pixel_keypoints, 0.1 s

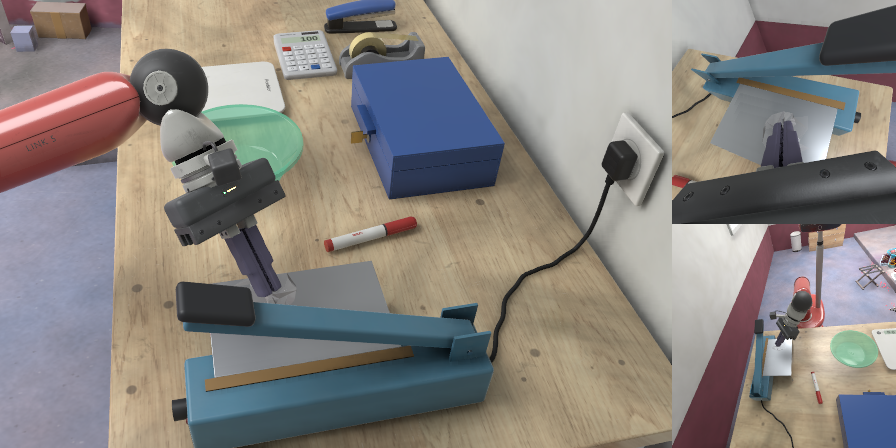R -75 62 716, 41 89 19, -75 45 -49, 2. Camera 1443, 2 -72 -69

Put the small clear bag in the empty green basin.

R378432504435576502422588506
